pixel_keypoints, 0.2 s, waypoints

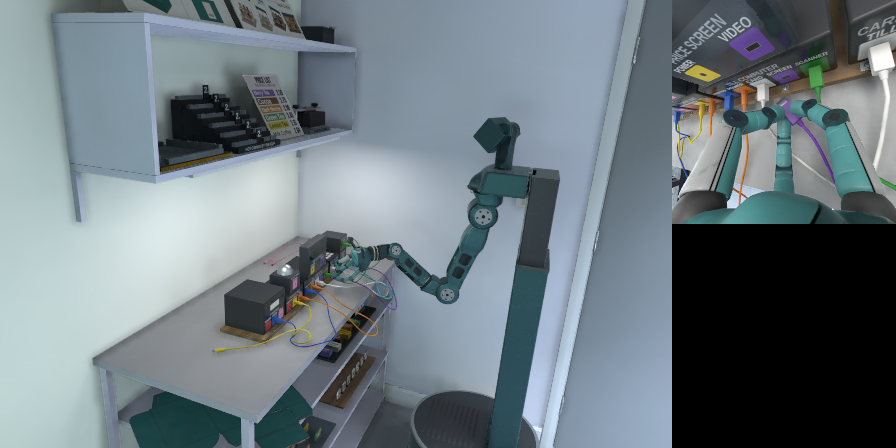R 6 204 1932, -79 59 16, 56 60 58, 8, tips 0 -8 150, 15 9 154, -11 6 152. Base. Camera 1671, 4 -95 -30

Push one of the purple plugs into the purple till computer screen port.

R524549499499573501501577498t500499501i490494495m507496497 B500500500
